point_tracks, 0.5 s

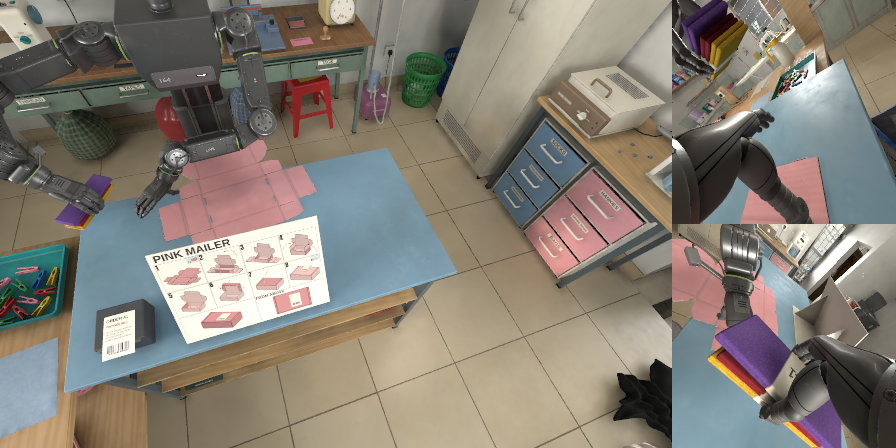R -699 -57 899, -6 54 84, 99 12 -1, 51, tips 13 4 105, 17 68 105, 4 68 105, -10 68 103, -23 70 92. L -605 -67 1083, -16 62 77, 64 -53 56, 81, tips 13 31 89, 18 -110 89, 3 -110 91, -11 -111 88, -26 -105 70. Base. Camera 1777, 6 -54 -84
0: (60.6, 174.8, 0.798)
1: (76.6, 201.5, 0.899)
2: (101.3, 204.4, 0.899)
3: (0.013, 0.004, 0.105)
4: (0.017, 0.068, 0.105)
5: (0.004, 0.068, 0.105)
6: (-0.010, 0.068, 0.103)
7: (-0.023, 0.070, 0.092)
10: (148.1, 177.9, 0.991)
11: (171.9, 196.4, 1.111)
12: (144.0, 210.9, 1.055)
13: (0.013, 0.031, 0.089)
14: (0.018, -0.110, 0.089)
15: (0.003, -0.110, 0.091)
16: (-0.011, -0.111, 0.088)
17: (-0.026, -0.105, 0.070)
base: (0.000, 0.000, 0.000)

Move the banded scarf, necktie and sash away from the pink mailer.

0: (60.6, 174.5, 0.798)
1: (79.2, 201.6, 0.899)
2: (98.7, 203.9, 0.898)
3: (0.013, 0.023, 0.104)
4: (0.017, 0.057, 0.104)
5: (0.003, 0.065, 0.105)
6: (-0.010, 0.065, 0.102)
10: (145.8, 182.5, 1.005)
11: (169.3, 200.8, 1.125)
12: (141.3, 215.0, 1.067)
13: (0.013, 0.032, 0.088)
14: (0.018, -0.110, 0.090)
17: (-0.025, -0.105, 0.070)
